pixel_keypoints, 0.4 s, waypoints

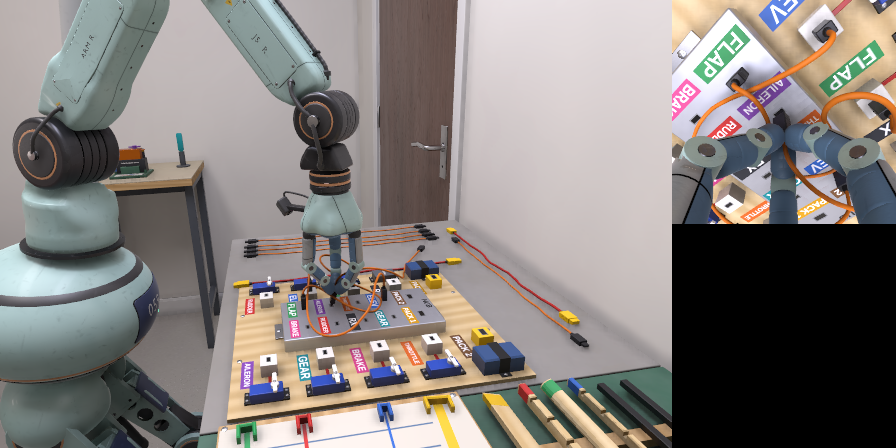R -1 93 688, 4 95 31, 89 -18 42, 1, tips 0 -9 147, 7 5 147, -8 4 147. Base. Camera 367, -4 -95 -31

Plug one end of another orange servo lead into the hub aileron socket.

R494479501492591502501587499t500504499i496494497m502500499 B500500500
